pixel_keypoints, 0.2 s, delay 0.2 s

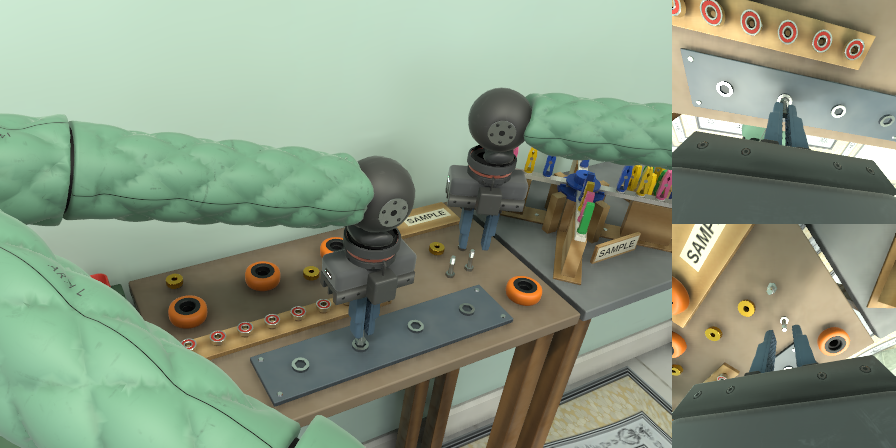R 218 25 1043, -5 82 57, 100 8 -2, 24. L 36 135 887, -6 82 57, 90 -21 39, 6. Camera 667, 6 -82 -57

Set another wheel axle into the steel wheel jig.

R650435507 L533543500532646498519652501
